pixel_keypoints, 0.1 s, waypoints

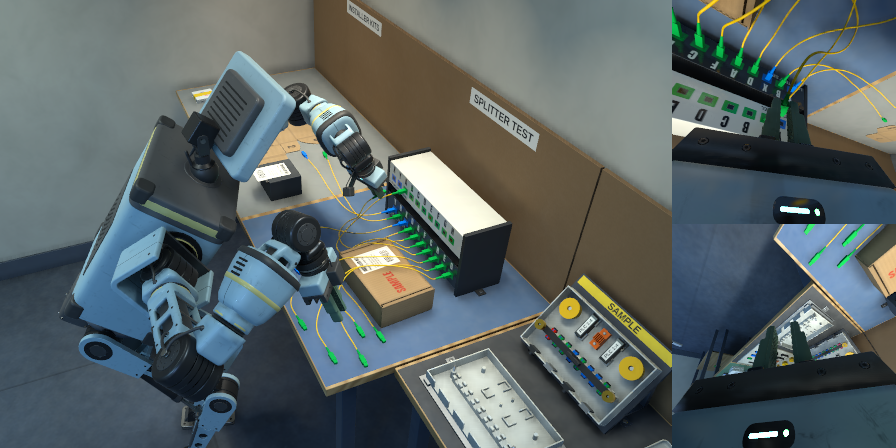R 4 175 1218, 37 78 50, 23 -60 77, 19. L 118 -89 1712, 35 48 80, -68 -45 57, 11. Base. Camera 1149, 0 -80 -61

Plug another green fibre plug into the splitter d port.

R477562500499638500503618500 L540427480554463475558468477 B500499501
